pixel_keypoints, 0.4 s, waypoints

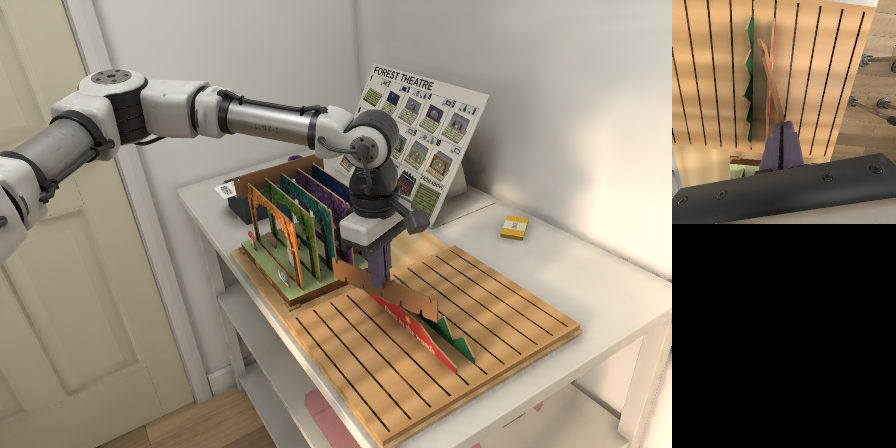R 68 82 782, 10 86 50, -65 44 -62, 2. Base. Camera 591, -9 -86 -50

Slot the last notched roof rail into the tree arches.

R521412504529514505526523504 B500500500
